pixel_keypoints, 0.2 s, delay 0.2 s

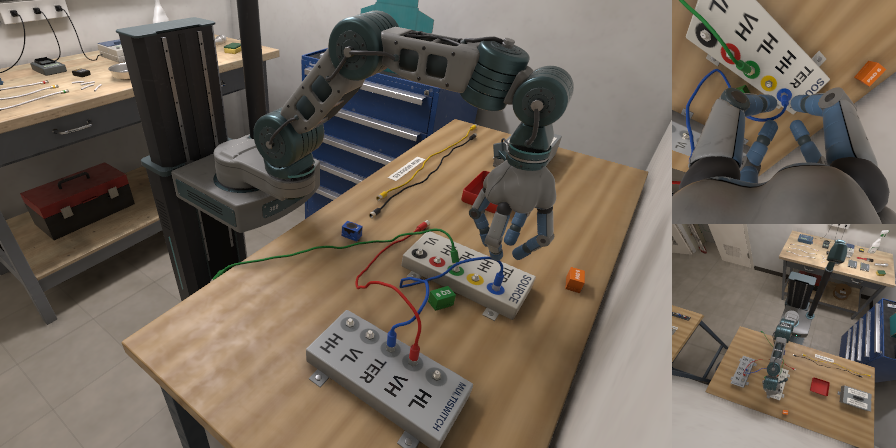R 294 35 742, 2 82 57, 74 37 -56, 33, tips 0 -26 158, 26 0 157, 0 26 157, -26 0 157. Base. Camera 583, 2 -81 -58

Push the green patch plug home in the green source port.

R635397574629485552646499531t500500499i500500500m500500500r500500500 B500500500
